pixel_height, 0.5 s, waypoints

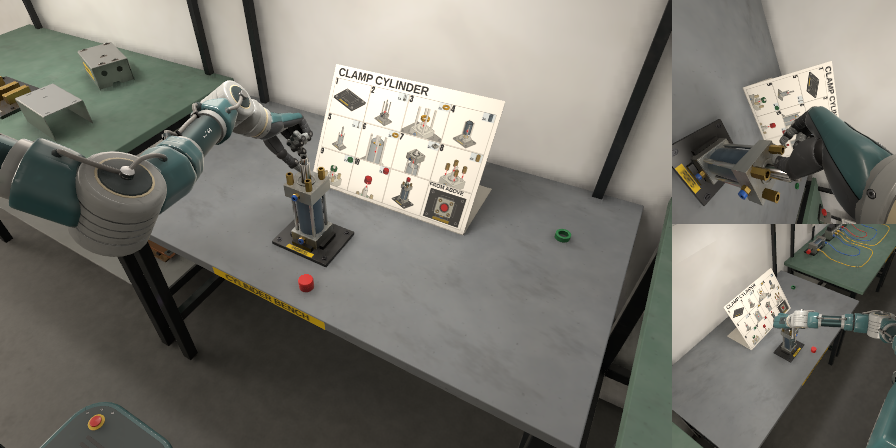R -106 576 828, 49 87 -12, 23 0 97, 8, tips 15 30 124, 15 64 126, 6 44 69, -10 41 62, -22 40 57. Base. Camera 771, -4 67 74, 100 6 0

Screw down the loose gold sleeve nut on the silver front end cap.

R301162193500500500499t500500500i500500500m500500504r500499503l500500503 B500500500
